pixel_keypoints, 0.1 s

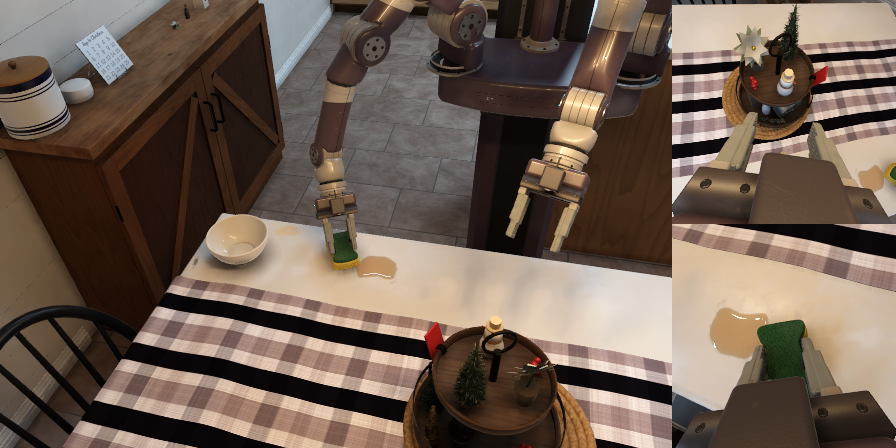R 16 53 1359, 18 98 3, -98 18 -12, 43. L 328 23 951, -34 94 6, -82 -33 47, 64. Camera 1729, -7 -75 -65

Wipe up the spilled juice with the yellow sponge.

R507468499527539498505546498 L721417500
